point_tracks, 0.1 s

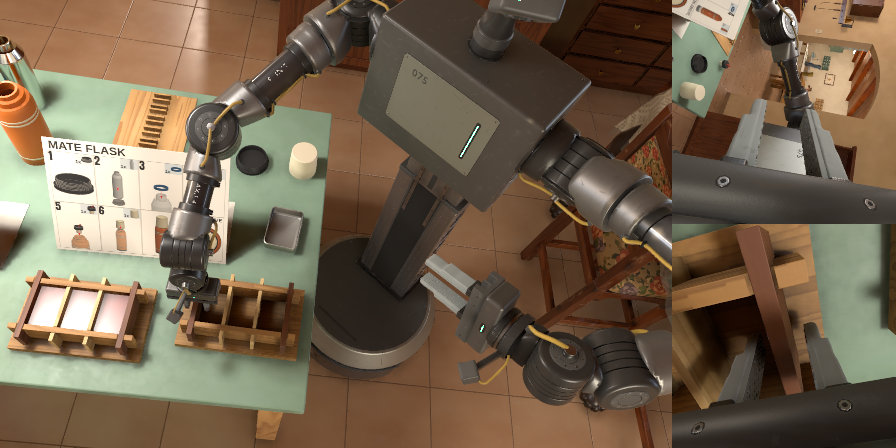R -331 192 1266, -14 50 86, -99 -15 -8, 35. L 143 72 783, -68 -55 48, 7 -71 -70, 32. Camera 1286, 14 -49 -86
0: (192.0, 283.2, 1.164)
1: (208.0, 304.8, 1.269)
2: (184.7, 301.7, 1.264)
10: (499.7, 323.8, 0.725)
11: (435.7, 260.2, 0.765)
12: (428.8, 282.6, 0.802)

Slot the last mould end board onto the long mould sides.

0: (190.6, 277.0, 1.134)
1: (207.1, 299.7, 1.239)
2: (183.2, 296.5, 1.235)
10: (499.7, 323.7, 0.726)
11: (435.7, 260.1, 0.765)
12: (428.7, 282.6, 0.802)
